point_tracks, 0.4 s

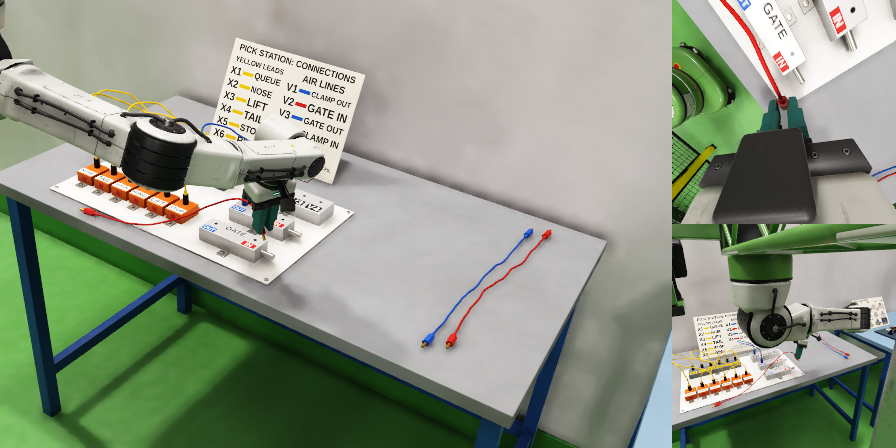R -153 1 1557, -20 72 66, 80 -26 53, 15. Base. Camera 1813, 8 -85 -53
0: (270.3, 179.8, 1.478)
1: (254.9, 225.7, 1.548)
2: (269.1, 221.3, 1.566)
base: (0.000, 0.000, 0.000)

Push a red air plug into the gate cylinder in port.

0: (269.0, 190.7, 1.471)
1: (254.1, 212.2, 1.576)
2: (263.3, 211.2, 1.583)
